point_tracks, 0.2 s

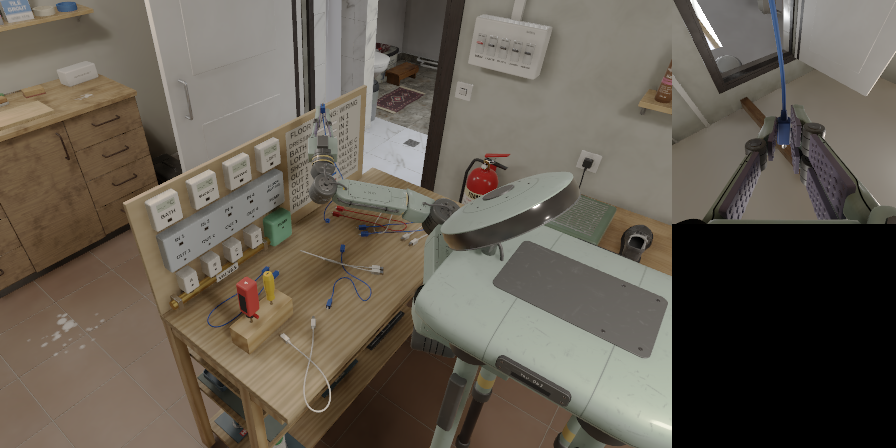R -39 -324 1398, -1 -93 38, -100 0 -2, 13. Base. Camera 1919, 1 -79 -62
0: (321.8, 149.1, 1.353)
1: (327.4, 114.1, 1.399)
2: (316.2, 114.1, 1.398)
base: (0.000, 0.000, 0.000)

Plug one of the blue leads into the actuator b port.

0: (321.9, 149.1, 1.353)
1: (325.2, 114.1, 1.399)
2: (318.4, 114.1, 1.398)
